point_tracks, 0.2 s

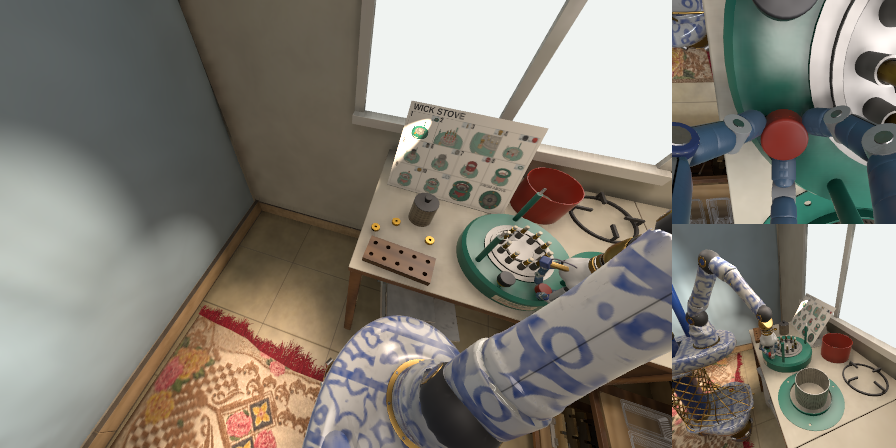R 547 171 658, -7 49 87, 75 -54 37, 28, tips 0 -22 146, 20 11 147, -18 10 145. Base. Camera 1520, 0 -58 -81
0: (588.1, 274.1, 0.554)
1: (540.6, 294.6, 0.649)
2: (548.8, 282.8, 0.667)
3: (0.000, -0.022, 0.146)
4: (0.020, 0.011, 0.147)
5: (-0.018, 0.010, 0.145)
base: (0.000, 0.000, 0.000)

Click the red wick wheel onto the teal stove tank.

0: (591.4, 272.7, 0.547)
1: (542.6, 293.7, 0.642)
2: (551.1, 281.5, 0.661)
3: (0.000, -0.023, 0.145)
4: (0.021, 0.012, 0.146)
5: (-0.018, 0.011, 0.145)
